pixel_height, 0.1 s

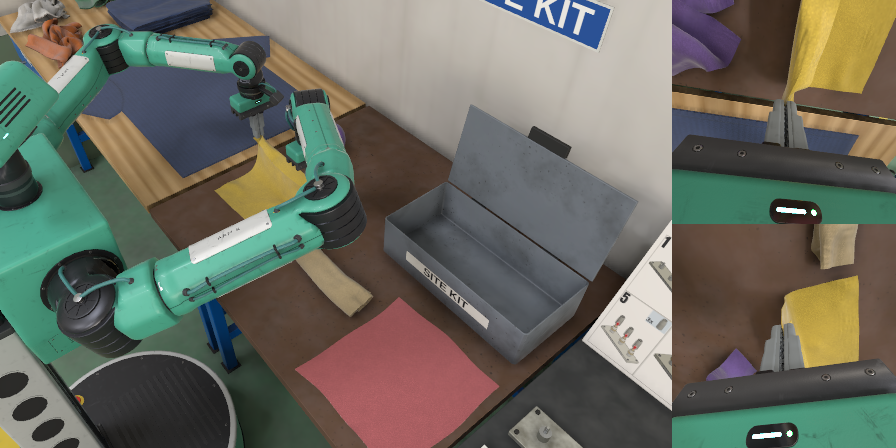R -72 890 1015, -1 100 -2, -79 -2 -61, 2. L -222 887 1211, 0 100 0, -79 0 -61, 2. Base. Camera 1012, -1 71 70, 100 2 0

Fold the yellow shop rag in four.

R315183110500500500498 L260133114500500500498 B500500500
